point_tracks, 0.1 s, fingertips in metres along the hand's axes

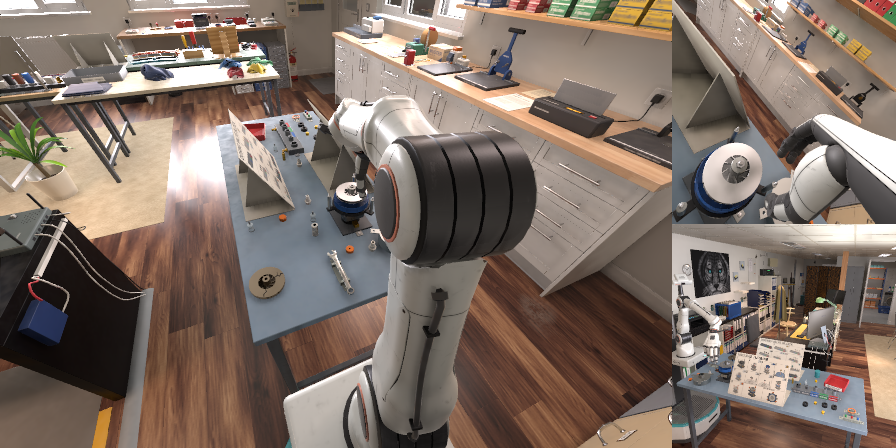R 115 -120 831, 0 70 72, 71 -50 49, 64, tips 21 23 177, 33 108 178, 9 109 178, -14 57 94, -31 55 84. Base. Head -22 45. Camera 689, 0 -71 -71
0: (374.9, 152.0, 0.745)
1: (362.2, 191.2, 0.811)
2: (379.0, 179.9, 0.852)
3 thumb: (0.021, 0.023, 0.177)
4 index: (0.033, 0.108, 0.178)
5 middle: (0.009, 0.109, 0.178)
6 ring: (-0.014, 0.057, 0.094)
7 little: (-0.031, 0.055, 0.084)
base: (0.000, 0.000, 0.000)
head: (-0.384, 0.782)

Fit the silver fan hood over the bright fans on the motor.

0: (380.7, 154.4, 0.739)
1: (367.6, 193.3, 0.806)
2: (384.9, 183.1, 0.842)
3 thumb: (0.021, 0.025, 0.177)
4 index: (0.033, 0.105, 0.178)
5 middle: (0.009, 0.105, 0.178)
6 ring: (-0.015, 0.057, 0.094)
7 little: (-0.030, 0.055, 0.084)
